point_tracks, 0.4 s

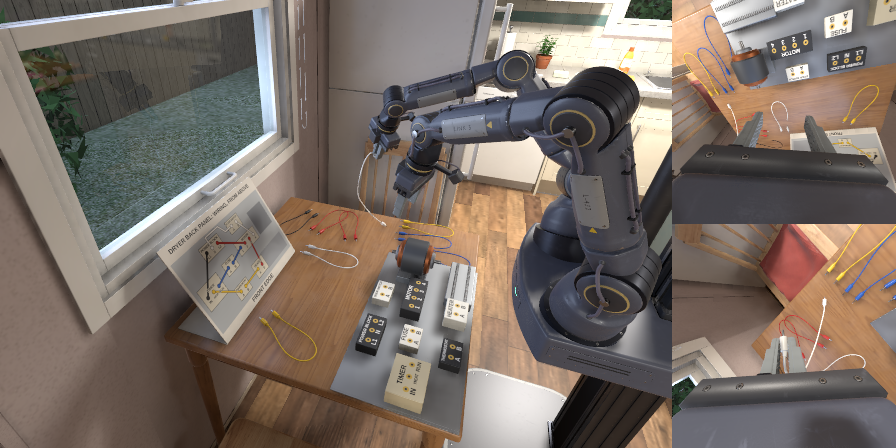R 139 -236 1302, -13 51 85, 45 79 -41, 11. L 174 -48 977, -12 67 73, -63 51 -58, 60. Base. Camera 837, 2 -83 -56
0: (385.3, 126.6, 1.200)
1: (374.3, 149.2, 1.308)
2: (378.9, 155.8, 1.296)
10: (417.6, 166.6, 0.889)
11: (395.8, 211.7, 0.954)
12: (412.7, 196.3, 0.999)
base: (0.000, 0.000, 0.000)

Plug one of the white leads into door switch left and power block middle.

0: (397.6, 91.7, 1.147)
1: (381.1, 122.9, 1.239)
2: (382.5, 126.8, 1.226)
10: (408.1, 171.4, 0.985)
11: (384.0, 206.7, 1.062)
12: (403.6, 194.7, 1.100)
